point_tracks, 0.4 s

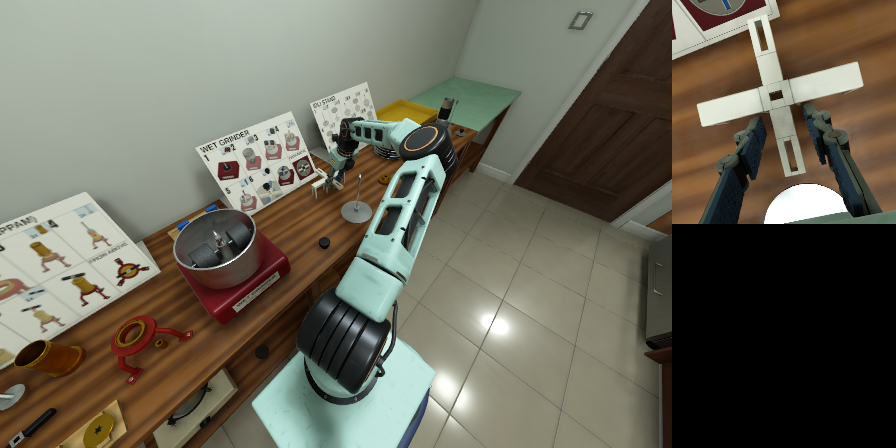R -9 -186 966, -23 43 87, 75 -49 44, 46. Base. Camera 672, 0 -66 -75
0: (339.9, 161.1, 0.861)
1: (327.1, 183.0, 0.952)
2: (338.7, 176.8, 0.981)
base: (0.000, 0.000, 0.000)

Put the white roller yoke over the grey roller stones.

0: (339.7, 161.4, 0.862)
1: (330.2, 181.4, 0.961)
2: (335.5, 178.6, 0.974)
